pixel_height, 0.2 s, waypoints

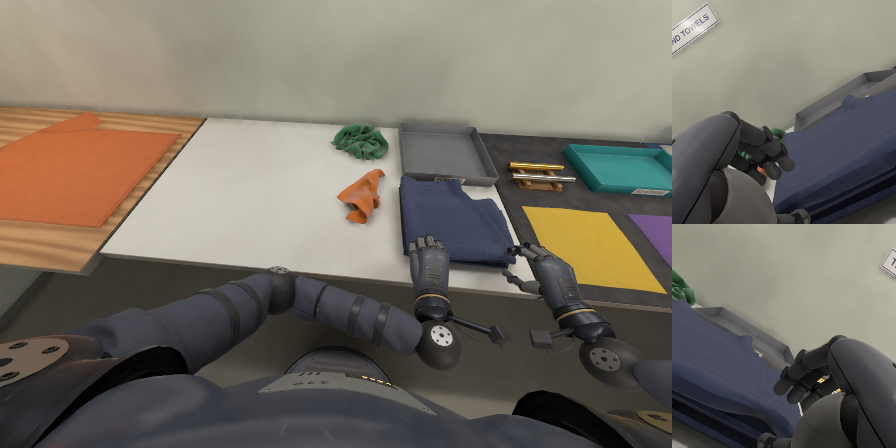R 416 491 235, -8 75 66, 8 -65 75, 35, tips 15 22 124, 21 72 125, 4 72 125, -13 72 121, -28 75 109. L 227 490 253, 20 75 63, -7 66 -75, 35, tips 15 -22 125, 21 -72 126, 4 -72 125, -13 -73 121, -28 -74 109. Base. Head 6 54. Camera 563, 0 81 58, 100 0 0

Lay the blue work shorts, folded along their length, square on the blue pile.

R514263086490499501499t500501500i500499500m500499500r500499500l500499500 L431256086490500501499t500500500i500500500m500501500r500501500l500501500
